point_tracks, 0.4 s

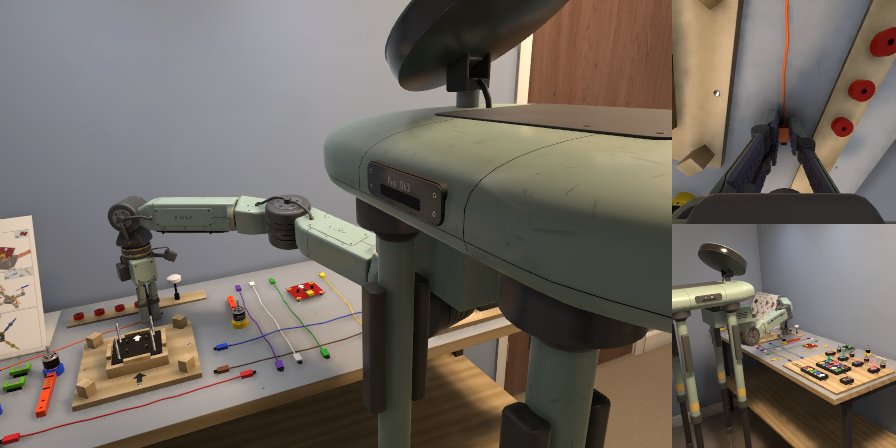R -446 210 1093, 4 95 31, -61 -22 76, 13. Base. Camera 539, -5 -95 -31
0: (138.8, 265.0, 1.055)
1: (149.9, 313.9, 1.080)
2: (145.8, 308.8, 1.105)
base: (0.000, 0.000, 0.000)

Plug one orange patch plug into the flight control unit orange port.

0: (134.8, 242.7, 1.036)
1: (146.0, 292.4, 1.065)
2: (140.7, 288.2, 1.086)
